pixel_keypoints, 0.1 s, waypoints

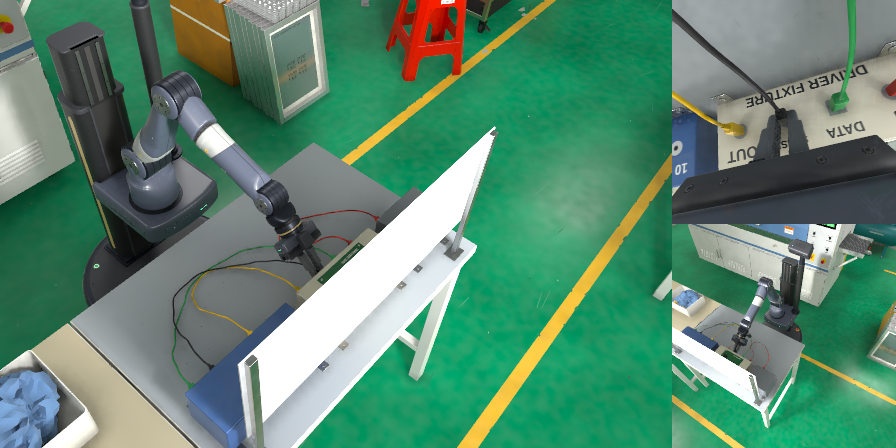R -48 120 1574, 50 83 26, 64 -56 53, 12. Base. Camera 1345, 6 -65 -76

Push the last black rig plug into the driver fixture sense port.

R458513500480575500485567496 B500500500
